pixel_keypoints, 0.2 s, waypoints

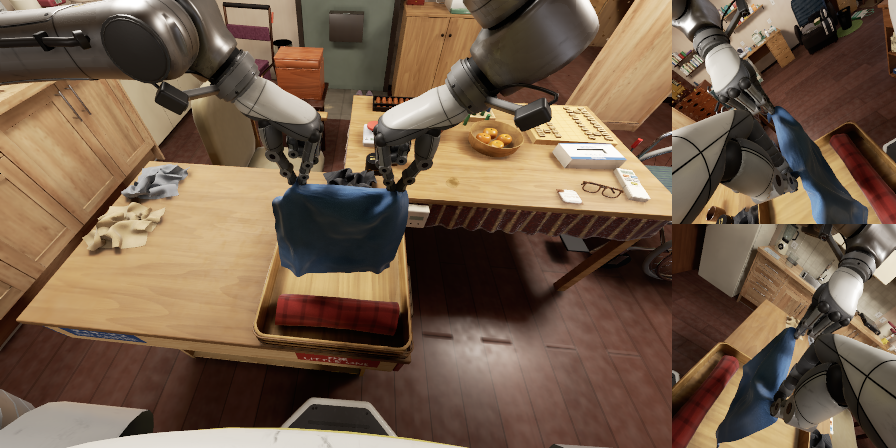R 94 -65 433, 0 63 77, -99 -12 10, 0, tips 17 41 134, 18 55 135, 7 49 68, -11 47 60. L -61 -76 441, 0 63 78, -100 -1 1, 0, tips 17 -42 135, 18 -56 136, 7 -49 67, -11 -46 60. Base. Camera 638, 0 -63 -77

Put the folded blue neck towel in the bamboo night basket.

R574352494564456495551454495t504538480i507465479m500499500r500500500 L450342496454445496467445496t505460479i508537478m500500500r500500500 B500500500
